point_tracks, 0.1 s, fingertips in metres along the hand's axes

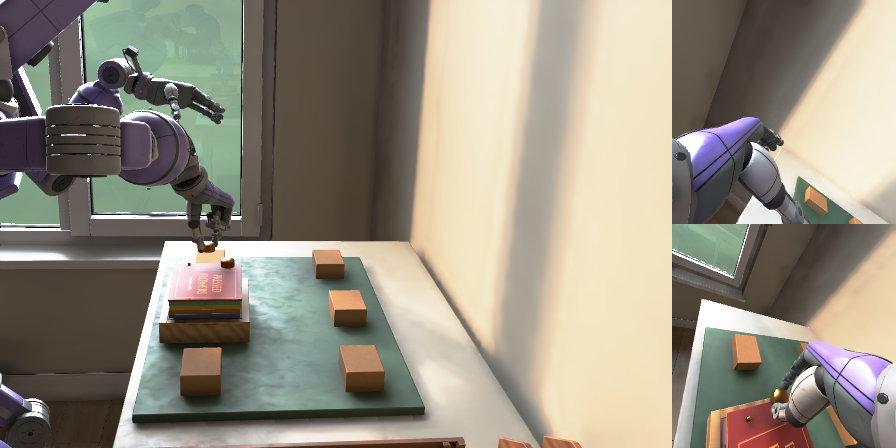R -241 35 1442, -4 95 32, 55 -25 80, 10, tips 15 29 124, 16 63 125, 7 45 63, -11 43 56. L -314 -253 1747, 60 65 -47, -72 18 -67, 96, tips 15 12 123, 21 -106 124, 4 -106 125, -13 -107 122. Base. Camera 625, 5 -95 -31
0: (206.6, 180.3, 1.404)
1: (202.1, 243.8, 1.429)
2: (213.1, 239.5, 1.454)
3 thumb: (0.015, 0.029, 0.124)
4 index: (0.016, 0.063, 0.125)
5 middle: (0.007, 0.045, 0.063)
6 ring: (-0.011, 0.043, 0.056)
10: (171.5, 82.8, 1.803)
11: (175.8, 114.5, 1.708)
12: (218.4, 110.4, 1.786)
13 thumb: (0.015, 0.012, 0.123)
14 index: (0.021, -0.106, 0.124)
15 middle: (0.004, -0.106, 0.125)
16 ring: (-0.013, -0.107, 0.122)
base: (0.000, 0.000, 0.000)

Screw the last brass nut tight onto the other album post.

0: (196.4, 183.9, 1.384)
1: (193.4, 247.6, 1.413)
2: (200.6, 244.7, 1.430)
3 thumb: (0.017, 0.042, 0.120)
4 index: (0.018, 0.051, 0.121)
5 middle: (0.007, 0.044, 0.063)
10: (171.6, 82.8, 1.803)
11: (175.9, 114.6, 1.708)
12: (218.5, 110.5, 1.786)
